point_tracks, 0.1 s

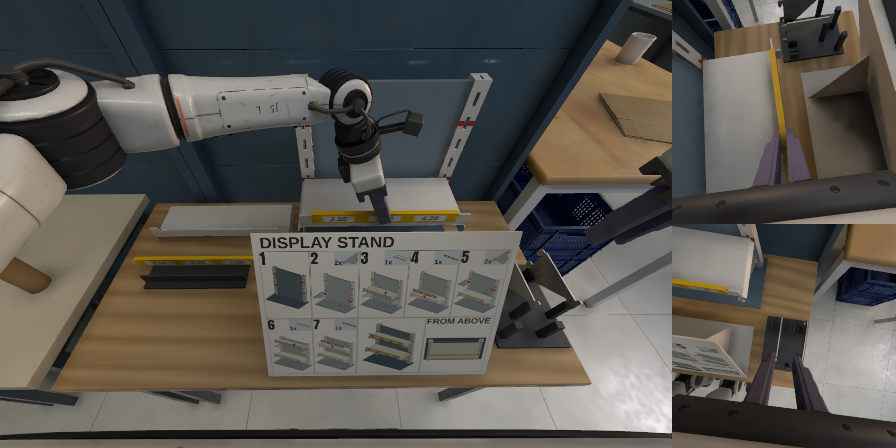R 403 15 392, 0 48 87, 100 -1 1, 28. L 99 -19 548, 34 59 73, 2 78 -63, 9. Base. Head 0 51. Camera 592, 0 -63 -78
0: (709.5, 182.7, 0.287)
1: (592.9, 233.1, 0.392)
2: (625.1, 232.9, 0.392)
10: (368.4, 171.1, 0.460)
11: (384.0, 219.1, 0.539)
12: (382.1, 208.5, 0.557)
base: (0.000, 0.000, 0.000)
head: (-0.002, 0.889)

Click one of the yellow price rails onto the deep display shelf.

0: (709.5, 182.9, 0.287)
1: (592.9, 233.1, 0.392)
2: (625.0, 232.9, 0.392)
10: (367.7, 176.6, 0.470)
11: (382.8, 221.1, 0.552)
12: (381.6, 213.8, 0.564)
head: (-0.004, 0.888)
